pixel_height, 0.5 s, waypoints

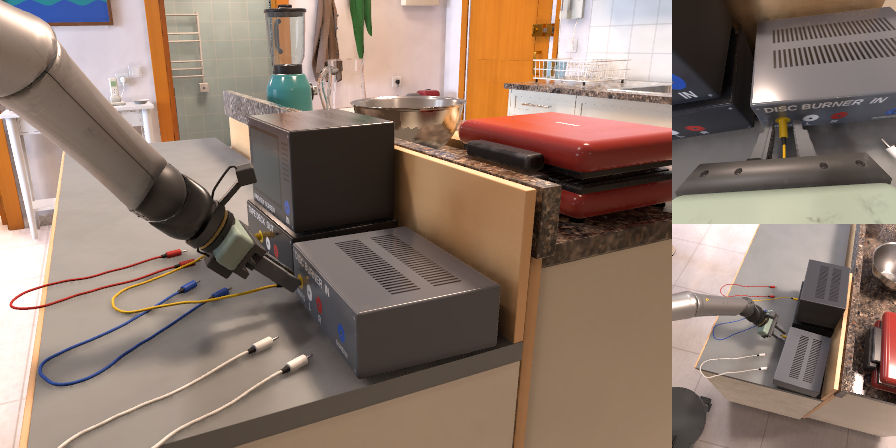R -79 324 741, 69 67 26, 35 1 -94, 26. Base. Camera 370, -1 31 95, 100 2 0

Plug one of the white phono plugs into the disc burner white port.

R265271086500483500507 B499500500
